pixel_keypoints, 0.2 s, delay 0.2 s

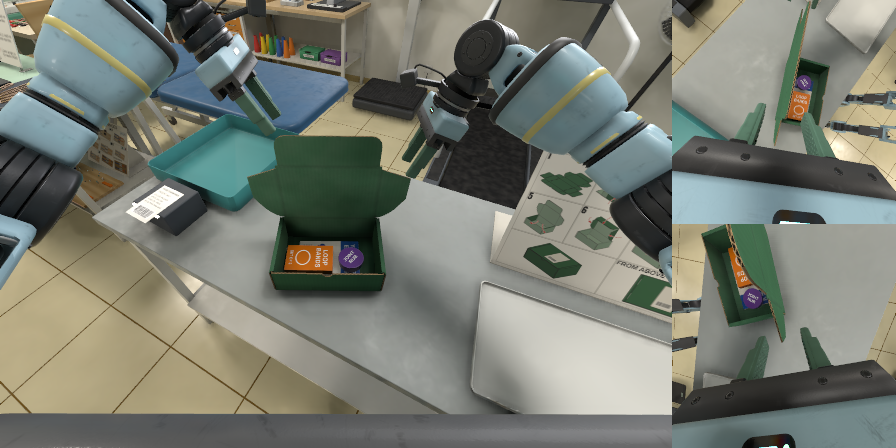R 151 -122 541, -34 64 69, 3 -73 69, 46. L -117 -186 477, 50 60 63, -1 73 -68, 50. Base. Head 0 49. Camera 555, 0 -66 -75

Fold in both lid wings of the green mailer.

R605345522570435531567412511 L393269528440375538444351514 B500500500 E499500
